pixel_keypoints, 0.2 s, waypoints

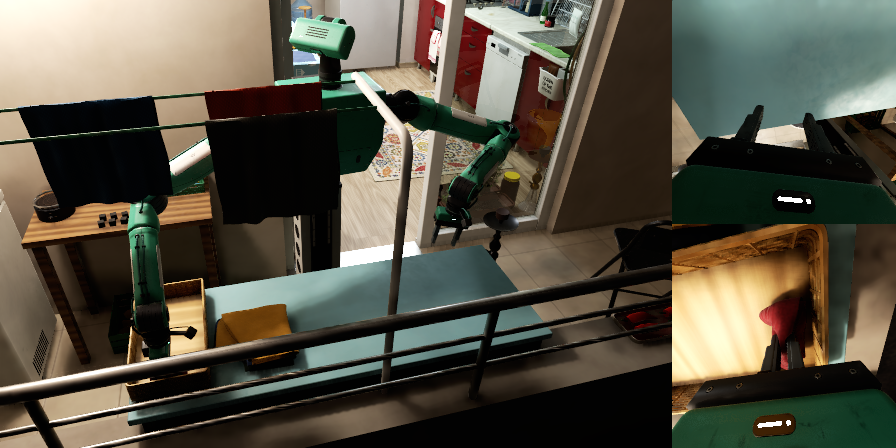R -477 408 1431, -1 81 59, 24 57 -78, 10. L 367 56 1727, -17 80 58, -98 -15 -9, 59. Base. Camera 2013, 1 -82 -58

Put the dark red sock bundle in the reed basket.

R323672501331711499331719504 L617481500
